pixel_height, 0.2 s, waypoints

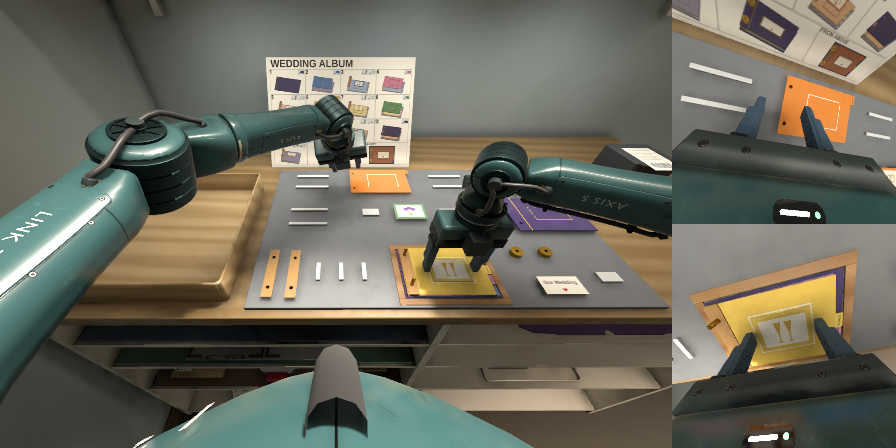R 220 402 307, 0 100 0, 100 0 0, 82. L 26 359 592, 16 81 57, 98 -19 0, 50. Base. Head 0 44. Camera 438, 0 69 72, 100 0 0

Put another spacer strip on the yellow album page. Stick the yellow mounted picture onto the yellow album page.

R451262040500500500466 L345164079 B500500500 E499500
